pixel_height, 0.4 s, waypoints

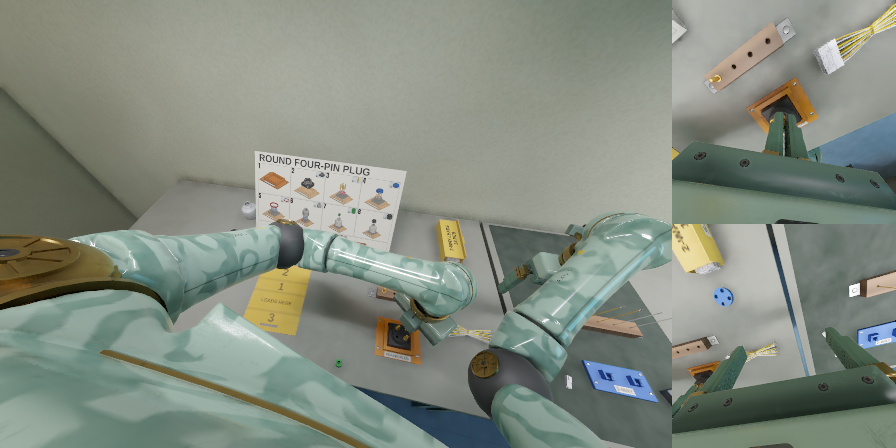R 439 484 199, -1 100 0, 97 1 -24, 110. L 171 546 150, 0 100 0, 56 0 -83, 5. Base. Head 28 50. Camera 621, 0 77 64, 100 0 0

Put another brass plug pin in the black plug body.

R532293136500500500500 L407326058500500500495 B500500500
